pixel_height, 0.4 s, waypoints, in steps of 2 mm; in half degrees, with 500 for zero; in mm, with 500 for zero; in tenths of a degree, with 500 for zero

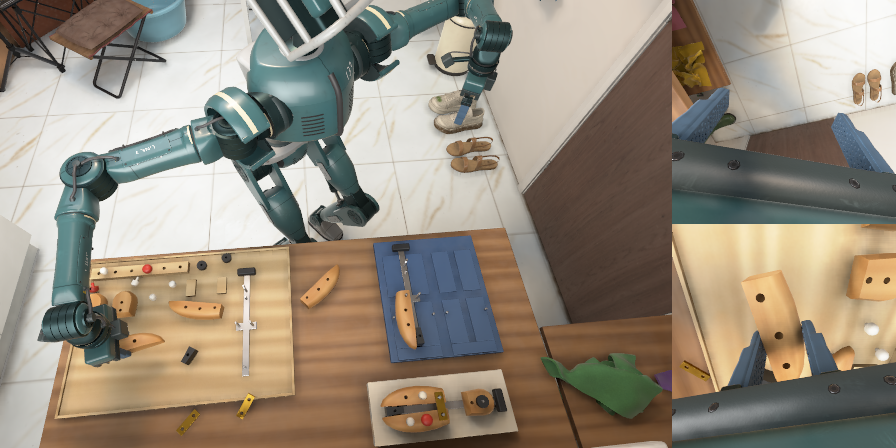R -464 902 164, -1 100 0, -33 0 95, 37. L 363 775 777, -1 100 0, 39 0 92, 110. Base. Camera 1756, 1 89 46, 100 -2 0

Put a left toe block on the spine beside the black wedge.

R137338445501466500463 L464104490
